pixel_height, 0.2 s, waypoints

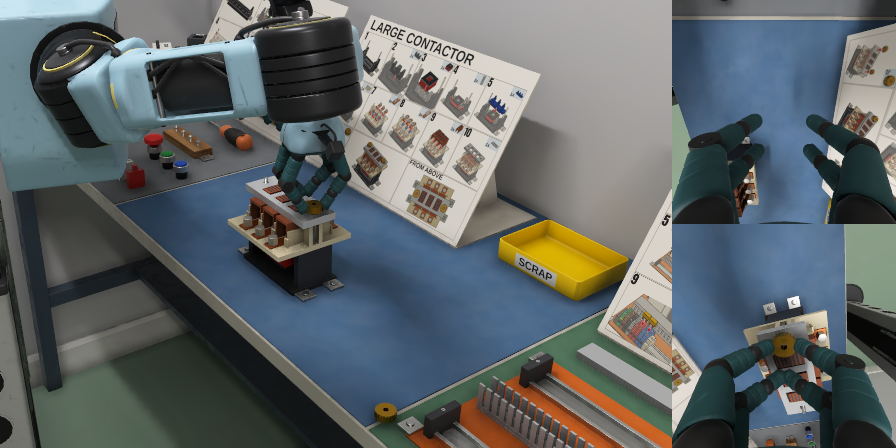R -24 541 1108, -4 100 8, -92 0 -39, 17, tips 18 -17 130, 19 17 131, -19 5 127, -19 -5 127. L -64 519 1370, 0 100 0, 81 0 59, 45, tips 19 31 131, 19 -30 131, -19 -30 131, -19 30 131. Base. Camera 681, 1 47 88, 100 -3 0

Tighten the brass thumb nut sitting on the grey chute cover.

R322196140499632500486t500524488i500464477m500476483r500524483 L289115162500500500499t500500500i500500500m500500500r500500500 B501500500
